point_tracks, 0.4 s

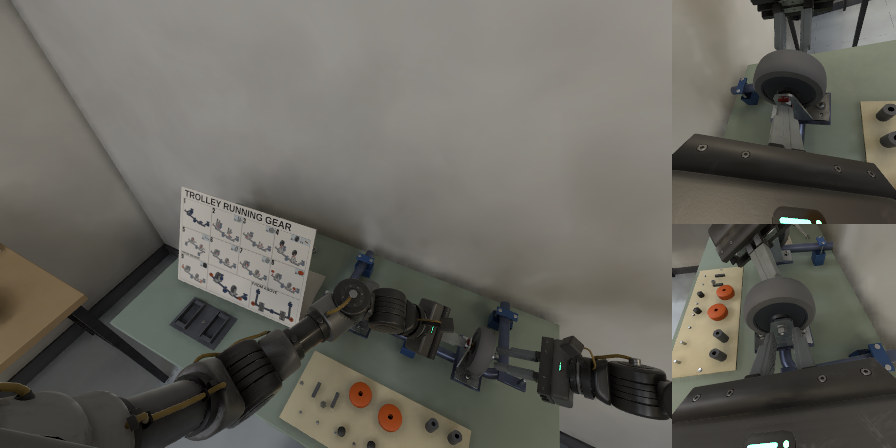R 357 291 661, -70 8 71, 43 -75 50, 23. L 274 261 689, 83 42 37, -39 91 -18, 0. Base. Camera 816, 0 -69 -73
0: (570.7, 373.2, 0.576)
1: (499.6, 368.0, 0.650)
2: (502.7, 348.6, 0.672)
10: (418.5, 323.2, 0.644)
11: (455.9, 343.8, 0.687)
12: (458.7, 335.2, 0.691)
base: (0.000, 0.000, 0.000)

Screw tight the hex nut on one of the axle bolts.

0: (563.5, 402.5, 0.568)
1: (497.8, 366.5, 0.666)
2: (505.5, 349.8, 0.656)
10: (419.6, 323.8, 0.644)
11: (457.1, 344.4, 0.686)
12: (459.9, 335.7, 0.690)
